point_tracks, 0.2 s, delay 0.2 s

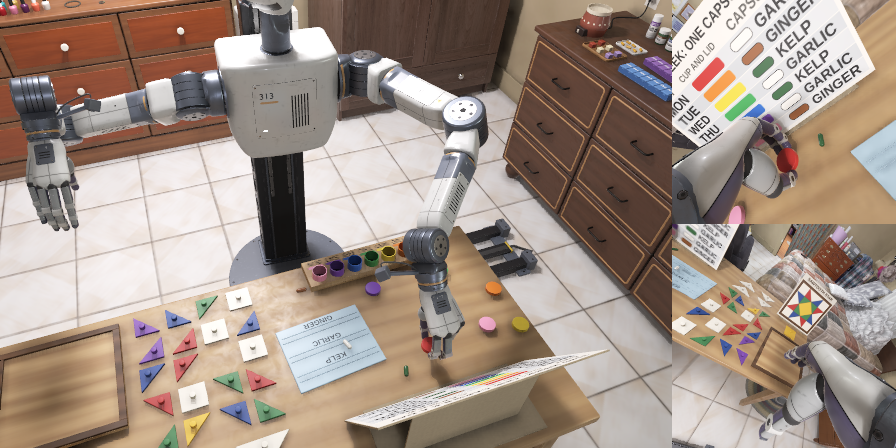R -541 -41 1088, -1 71 71, 27 68 -68, 96, tips 15 -12 123, 21 106 124, 4 106 125, -13 107 122, -28 104 102. L 200 254 1124, -1 71 71, -34 -67 66, 29, tips 15 -26 124, 24 -70 125, 6 -70 125, -10 -40 59, -21 -39 54. Base. Camera 1025, 1 -71 -71
0: (50.3, 156.4, 1.003)
1: (73.7, 184.9, 1.127)
2: (69.9, 222.1, 1.048)
3: (0.015, -0.012, 0.123)
4: (0.021, 0.106, 0.124)
5: (0.004, 0.106, 0.125)
6: (-0.013, 0.107, 0.122)
7: (-0.028, 0.104, 0.102)
10: (437.4, 309.1, 1.039)
11: (423.9, 333.1, 1.141)
12: (434.6, 352.1, 1.108)
13: (0.015, -0.026, 0.124)
14: (0.024, -0.070, 0.125)
15: (0.006, -0.070, 0.125)
16: (-0.010, -0.040, 0.059)
17: (-0.021, -0.039, 0.054)
base: (0.000, 0.000, 0.000)

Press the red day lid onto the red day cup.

0: (50.5, 156.1, 1.003)
1: (73.9, 184.6, 1.127)
2: (70.1, 221.8, 1.048)
10: (436.9, 263.9, 1.088)
11: (425.5, 293.2, 1.185)
12: (432.6, 305.0, 1.162)
13: (0.017, -0.047, 0.118)
14: (0.023, -0.060, 0.122)
15: (0.005, -0.060, 0.121)
16: (-0.010, -0.041, 0.057)
17: (-0.021, -0.040, 0.052)
